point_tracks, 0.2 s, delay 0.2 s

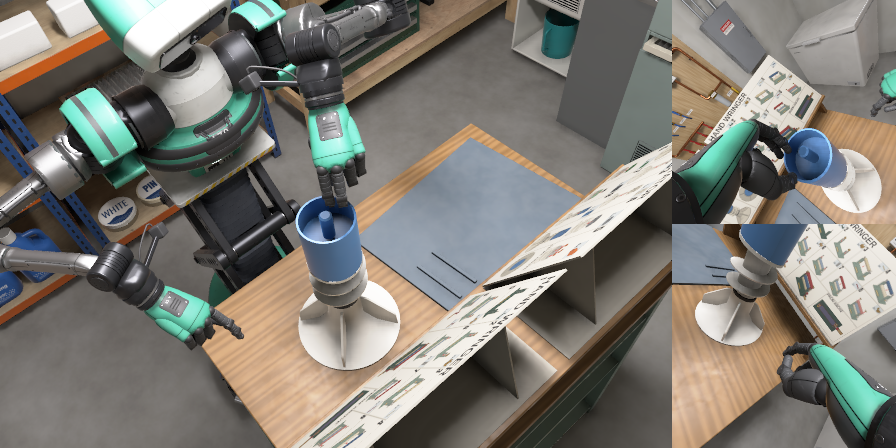R -238 198 1068, 12 61 79, 92 22 -31, 0, tips 33 78 94, 29 110 121, 5 41 64, -10 38 59, -22 38 55. L -3 -56 927, 14 61 78, -16 -77 62, 28, tips 15 -26 125, 24 -68 126, 6 -68 125, -10 -39 64, -21 -39 59. Base. Camera 1964, -12 -60 -79
0: (183.9, 298.2, 0.974)
1: (200.6, 329.6, 1.071)
2: (210.0, 332.7, 1.065)
3: (0.033, 0.078, 0.094)
4: (0.029, 0.110, 0.121)
5: (0.005, 0.041, 0.064)
6: (-0.010, 0.038, 0.059)
7: (-0.022, 0.038, 0.055)
10: (320.5, 133.0, 0.834)
11: (330.5, 177.1, 0.942)
12: (335.2, 199.0, 0.912)
13: (0.015, -0.026, 0.125)
14: (0.024, -0.068, 0.126)
15: (0.006, -0.068, 0.125)
16: (-0.010, -0.039, 0.064)
17: (-0.021, -0.039, 0.059)
base: (0.000, 0.000, 0.000)

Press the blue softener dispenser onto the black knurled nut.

0: (184.7, 297.8, 0.974)
1: (201.2, 329.4, 1.071)
2: (210.6, 332.4, 1.065)
4: (0.029, 0.109, 0.122)
6: (-0.010, 0.038, 0.058)
7: (-0.021, 0.037, 0.055)
10: (362.1, 93.1, 0.858)
11: (367.0, 140.5, 0.967)
12: (372.7, 160.6, 0.937)
14: (0.023, -0.069, 0.125)
15: (0.006, -0.069, 0.125)
16: (-0.010, -0.040, 0.065)
17: (-0.021, -0.039, 0.060)
